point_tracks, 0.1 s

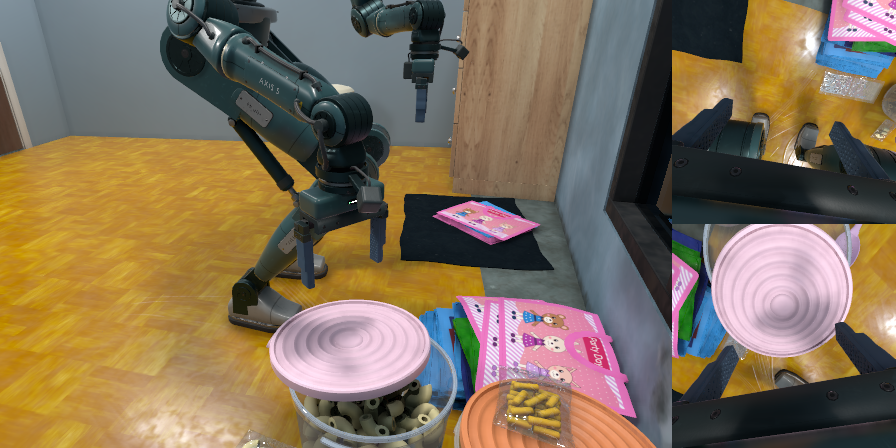R 11 59 636, 2 91 42, -82 25 -51, 110. L 203 -266 1048, 2 91 41, -21 40 -89, 110. Camera 690, -2 -91 -41
0: (341.7, 185.8, 0.586)
1: (377.6, 251.2, 0.669)
2: (304.2, 278.3, 0.603)
10: (423.3, 57.6, 0.999)
11: (419.0, 116.4, 0.990)
12: (421.2, 106.8, 1.106)

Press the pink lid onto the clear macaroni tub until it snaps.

0: (341.8, 195.6, 0.592)
1: (377.4, 259.3, 0.675)
2: (304.7, 287.0, 0.609)
10: (422.9, 63.9, 1.004)
11: (418.7, 122.5, 0.995)
12: (421.0, 112.2, 1.111)
